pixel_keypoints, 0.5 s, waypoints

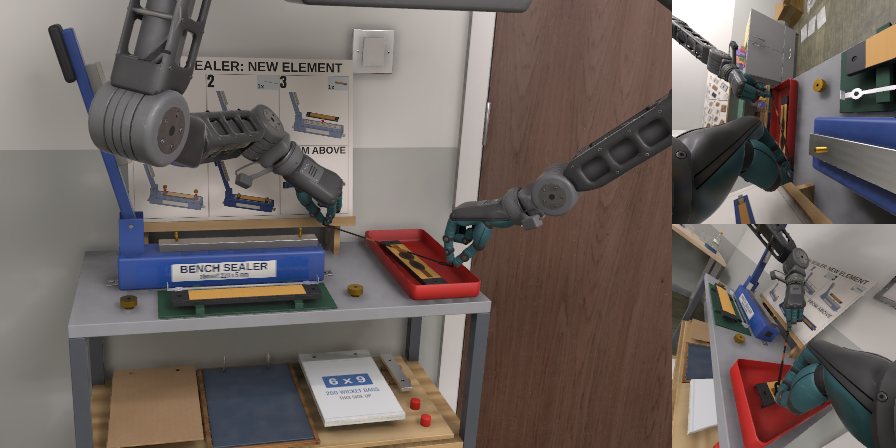R 212 61 1332, -27 83 50, -81 -47 35, 0, tips 16 43 123, 16 54 124, 7 45 63, -10 43 56. L -23 -12 1417, 11 57 82, -93 -22 28, 0, tips 16 -41 124, 17 -53 126, 6 -45 64, -10 -43 57. Base. Camera 504, 4 -95 -29

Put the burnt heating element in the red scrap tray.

R644467500625557500615549500t501510496i502490496m500500500r500499500 L482430502485487502495491502t500494498i501505498m500500501r500500501 B500500500
